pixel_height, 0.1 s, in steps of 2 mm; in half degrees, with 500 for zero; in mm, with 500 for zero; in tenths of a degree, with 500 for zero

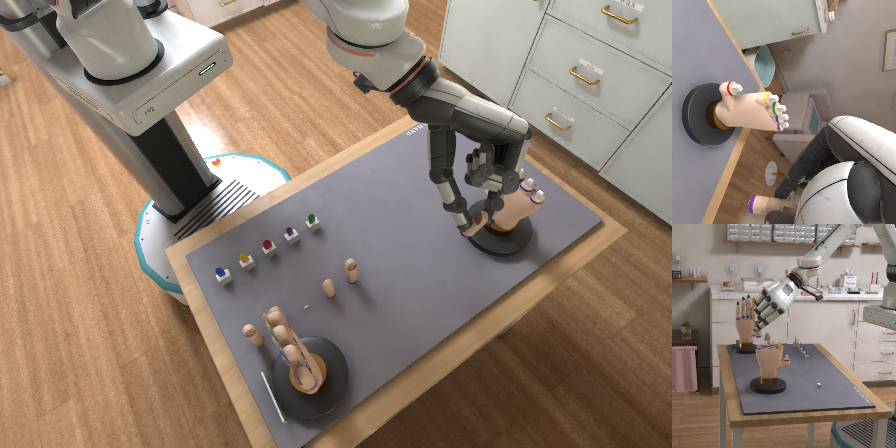R 161 454 284, 8 74 -67, 98 7 20, 2, tips 21 51 176, 22 86 178, 9 64 89, -14 60 80, -31 59 72. Base. Camera 1373, -7 85 52, 100 8 0

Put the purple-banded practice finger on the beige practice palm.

R501199466500482494498t502518494i503483494m500500500r500500500l501500500
